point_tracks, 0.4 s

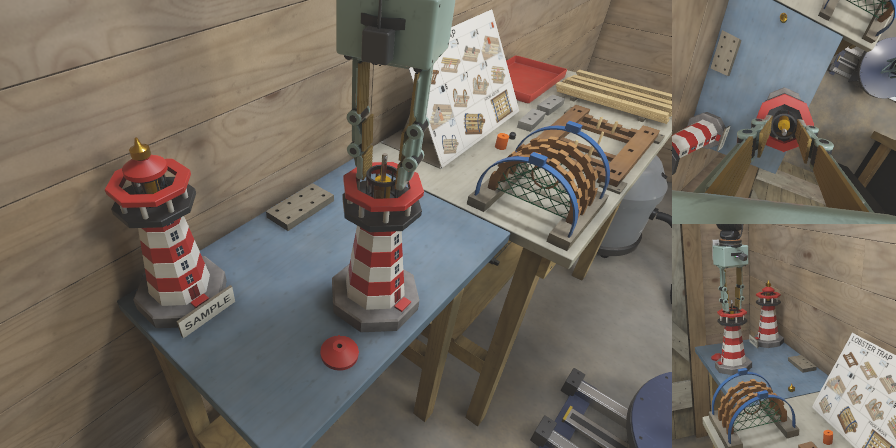R 69 -85 690, 0 77 64, 90 28 -34, 47. Camera 664, 0 -77 -64
0: (389.1, 84.5, 0.613)
1: (361.7, 158.5, 0.701)
2: (405.3, 169.8, 0.678)

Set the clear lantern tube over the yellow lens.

0: (389.0, 85.2, 0.615)
1: (352.4, 156.9, 0.708)
2: (415.4, 173.1, 0.674)
